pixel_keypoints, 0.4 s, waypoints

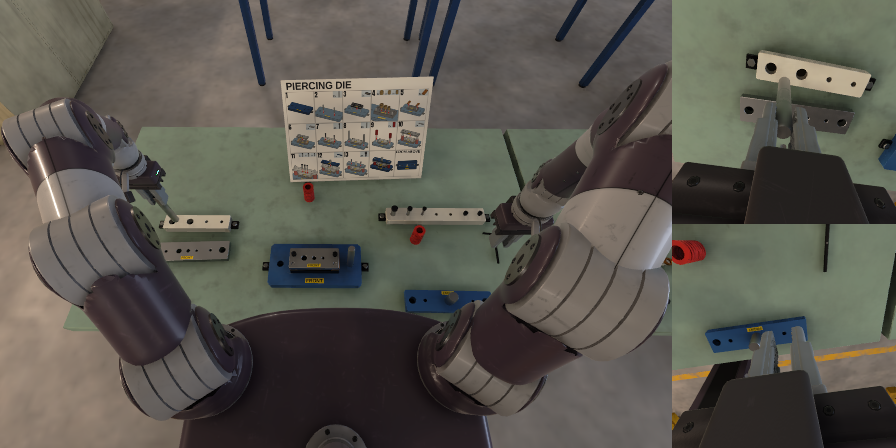R 370 36 747, 0 48 88, 100 -1 0, 17. L -453 -65 844, -1 48 88, 100 1 0, 17. Base. Head -1 61. Camera 1729, 0 -48 -88

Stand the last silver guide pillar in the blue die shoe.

R690482500654523500670522500 L358444442380487449372487449 B500500500 E500500
